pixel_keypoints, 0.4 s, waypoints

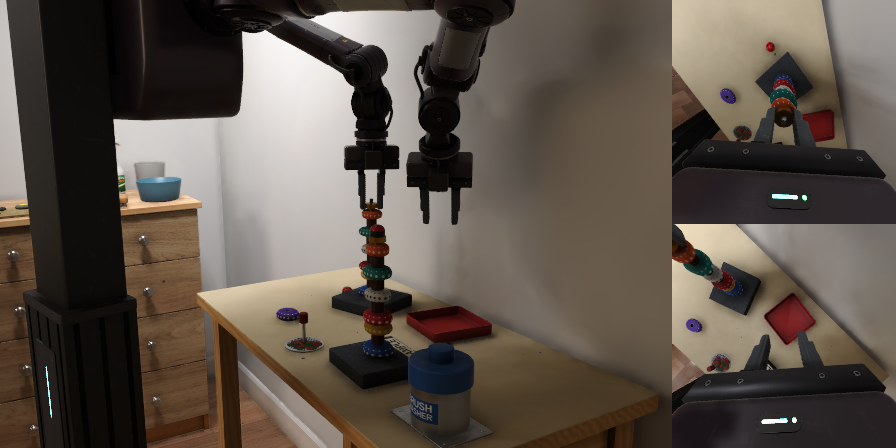R 190 -14 1180, 10 84 54, 98 2 -22, 40. L 74 -44 1363, 1 98 19, 100 -2 5, 25. Base. Camera 1214, -2 -98 -20

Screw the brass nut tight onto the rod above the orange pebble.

R603399500586486500619487500 L533382500538468494531467506 B500500500
